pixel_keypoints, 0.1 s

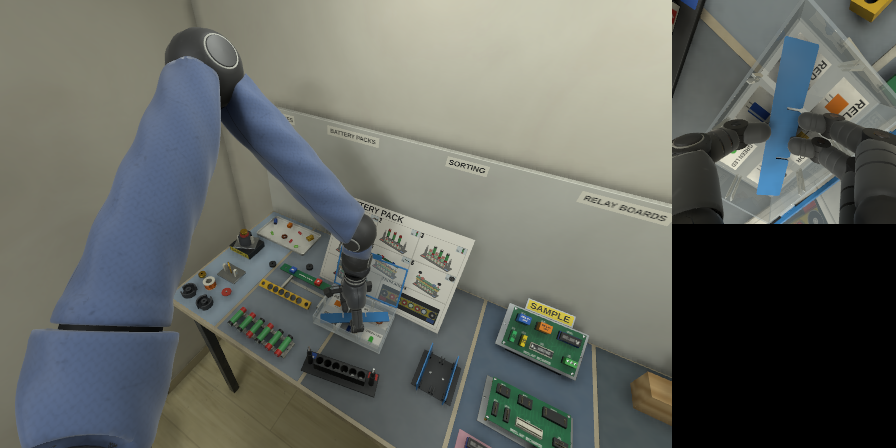R 48 284 945, -1 77 64, -17 -64 75, 24, tips 0 -26 158, 15 25 162, -15 16 157. Base. Camera 845, 1 -76 -65

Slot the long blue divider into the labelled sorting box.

R517600499515642506514631493t500506498i500489495m500501500 B500500500
